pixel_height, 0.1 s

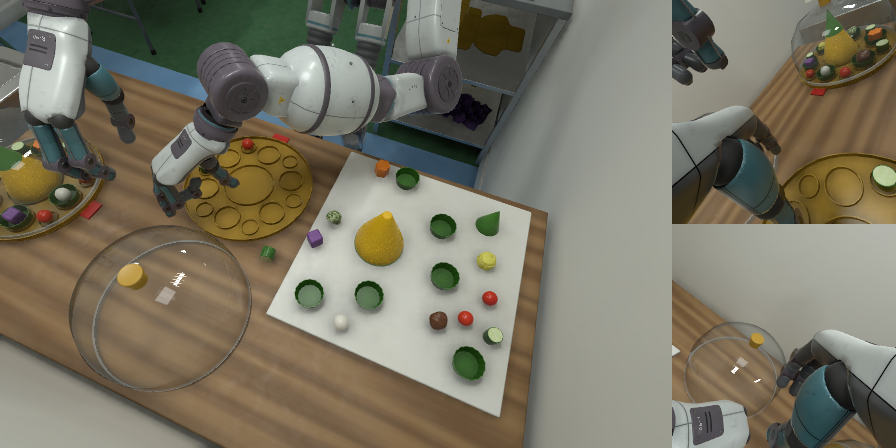R -315 387 341, 0 100 0, -27 0 -96, 48, tips 21 24 153, 34 92 155, 9 92 154. L -246 552 375, 1 100 0, 84 0 54, 74, tips 21 8 153, 21 -119 155, 9 -54 93. Base. Camera 624, 2 87 50, 100 -3 0

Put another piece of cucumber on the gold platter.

R110149237500500500501t500500500i500500499m500500500 L202195074497504498487t500491501i500510500m499501500 B500500500
